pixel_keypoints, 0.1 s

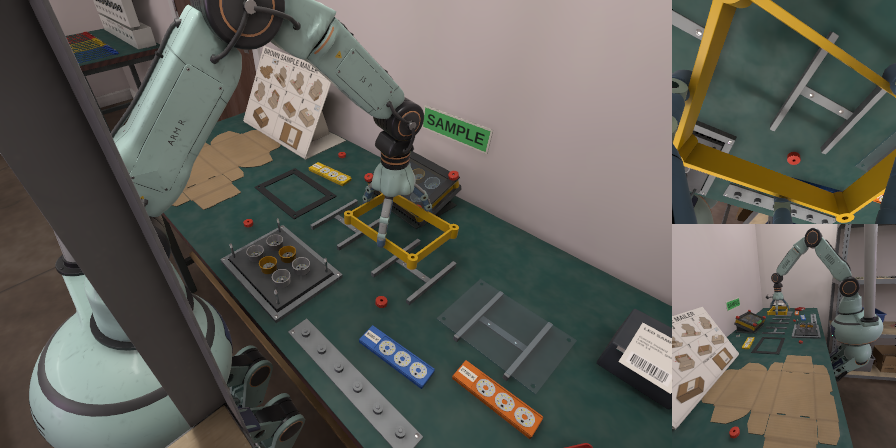R 128 -13 886, 4 76 65, 65 47 -59, 142, tips 0 -80 146, 78 43 141, -76 41 143. Base. Camera 694, -4 -76 -65

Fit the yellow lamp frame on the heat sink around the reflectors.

R557424499530468497580514501t500516504i456488509m545486508 B498525500
